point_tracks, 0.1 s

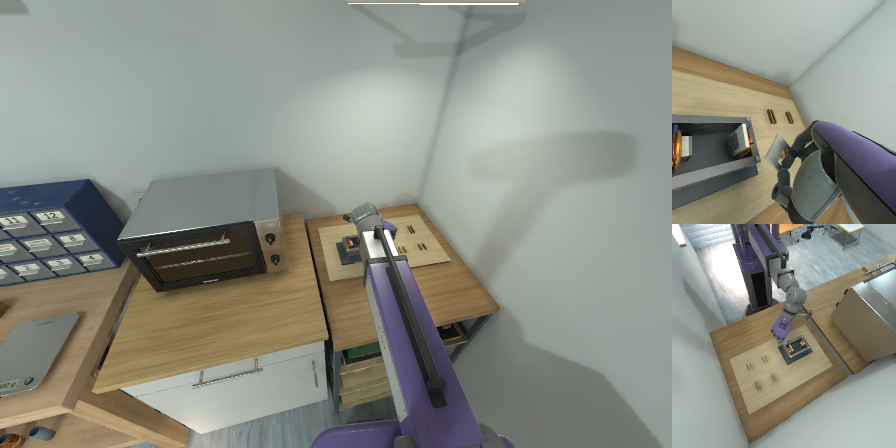R 167 74 936, 10 80 59, 64 -50 58, 0, tips 17 39 104, 20 53 102, 7 33 70, -8 29 65, -17 30 57. Base. Camera 787, 0 -75 -66
0: (379.8, 216.5, 0.866)
1: (378.2, 244.2, 0.931)
2: (381.1, 241.2, 0.942)
3: (0.017, 0.039, 0.104)
4: (0.020, 0.053, 0.102)
5: (0.007, 0.033, 0.070)
6: (-0.008, 0.029, 0.065)
7: (-0.017, 0.030, 0.057)
base: (0.000, 0.000, 0.000)

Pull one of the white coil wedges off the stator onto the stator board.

0: (382.3, 216.0, 0.868)
1: (381.2, 243.3, 0.935)
2: (383.3, 240.0, 0.948)
3: (0.018, 0.045, 0.100)
4: (0.021, 0.049, 0.100)
5: (0.007, 0.032, 0.071)
6: (-0.008, 0.029, 0.063)
7: (-0.016, 0.031, 0.058)
